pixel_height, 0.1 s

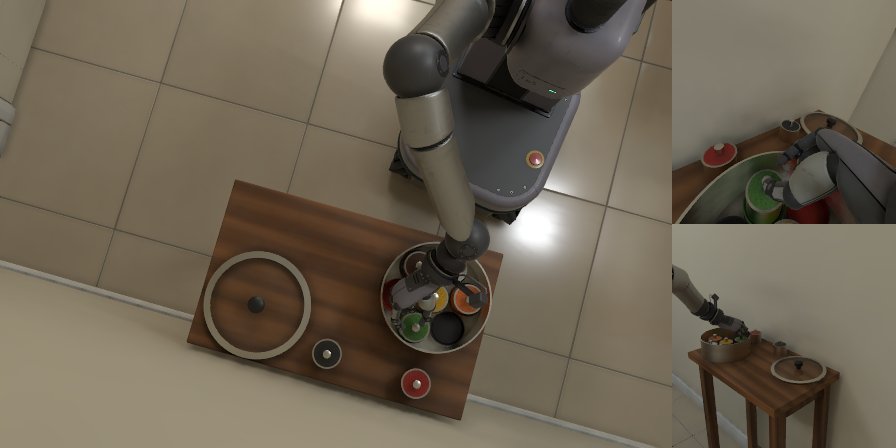R 134 1308 -28, 10 78 -62, -99 0 -16, 13, tips 13 21 104, 12 57 105, 5 37 54, -8 36 48. Base. Camera 1388, 0 99 11, 100 0 0

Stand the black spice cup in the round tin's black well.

R384325104498502499503t500498500i500503500m500500504r500498506
